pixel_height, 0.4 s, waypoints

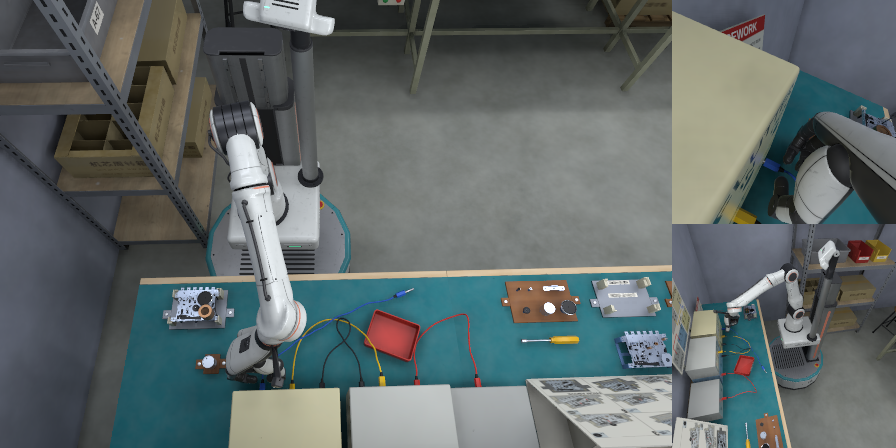R -167 1138 118, 25 94 -25, -97 24 -4, 11, tips 24 44 154, 25 90 156, 9 62 105, -14 57 94, -30 56 84. Base. Camera 1164, 1 90 44, 100 -1 0

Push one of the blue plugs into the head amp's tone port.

R263378026500500500493t500505500i500495500m500500500r500500500l500500500 B500500500
